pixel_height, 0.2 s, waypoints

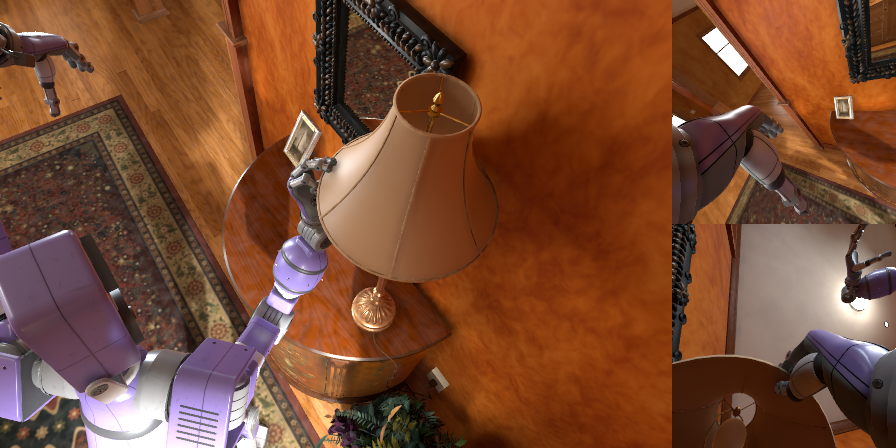R 12 643 486, 51 -83 -22, -77 -56 32, 0, tips 15 38 124, 23 53 126, 6 54 125, -10 40 64. L -475 611 638, 0 100 0, -20 0 -98, 96, tips 15 12 123, 21 -106 124, 4 -106 125, -13 -107 122. Camera 1246, 3 87 50, 100 -3 0

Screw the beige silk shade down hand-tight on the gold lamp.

R331168603500500500501t500501500i500499500m500499499r500500500 L070087635
